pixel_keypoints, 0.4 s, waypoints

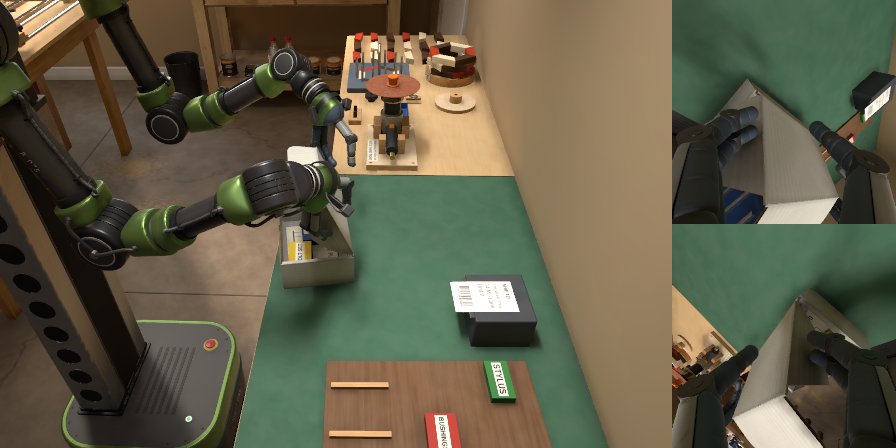R -3 -15 1028, 25 42 87, -62 76 -19, 55, tips 0 -37 145, 12 33 147, -12 36 146. L 8 -142 1189, 27 93 26, 66 2 -76, 57, tips 0 37 146, 12 -36 147, -12 -37 147. Base. Camera 813, -3 -77 -64

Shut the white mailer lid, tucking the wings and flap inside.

R498437491516465497494503492t500500500i500500500m500495500 L497324483517406482492404486t500500500i500500500m500501500
